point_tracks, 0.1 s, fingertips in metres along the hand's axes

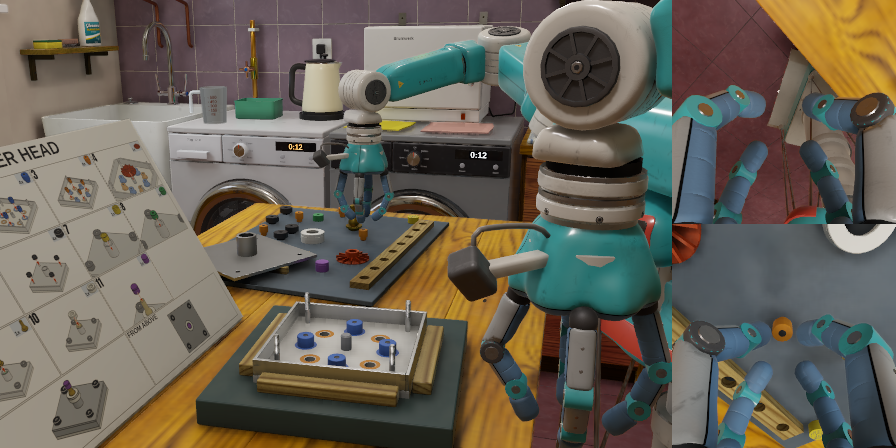R 49 -19 1259, 0 96 26, 23 -26 94, 27, tips 0 -21 123, 20 0 123, 0 20 123, -21 0 123. L 149 117 453, 0 96 27, -96 -7 26, 38, tips 0 25 123, 25 0 123, 0 -26 123, -25 0 123. Base. Camera 383, -1 -96 -27
0: (363.0, 144.8, 1.228)
1: (359.8, 215.6, 1.237)
2: (365.1, 209.1, 1.282)
3 thumb: (0.000, -0.021, 0.123)
4 index: (0.020, 0.000, 0.123)
5 middle: (0.000, 0.020, 0.123)
6 ring: (-0.021, 0.000, 0.123)
10: (586.4, 225.5, 0.420)
11: (522.3, 401.3, 0.460)
12: (617.7, 413.8, 0.445)
13 thumb: (0.000, 0.025, 0.123)
14 index: (0.025, 0.000, 0.123)
15 middle: (0.000, -0.026, 0.123)
16 ring: (-0.025, 0.000, 0.123)
base: (0.000, 0.000, 0.000)

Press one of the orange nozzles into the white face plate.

0: (362.9, 146.8, 1.228)
1: (359.6, 217.6, 1.237)
2: (365.0, 211.0, 1.282)
3 thumb: (0.000, -0.020, 0.123)
4 index: (0.021, 0.000, 0.123)
10: (586.2, 225.7, 0.420)
11: (521.9, 401.5, 0.460)
12: (617.9, 414.1, 0.445)
14 index: (0.026, 0.000, 0.123)
16 ring: (-0.026, 0.000, 0.123)
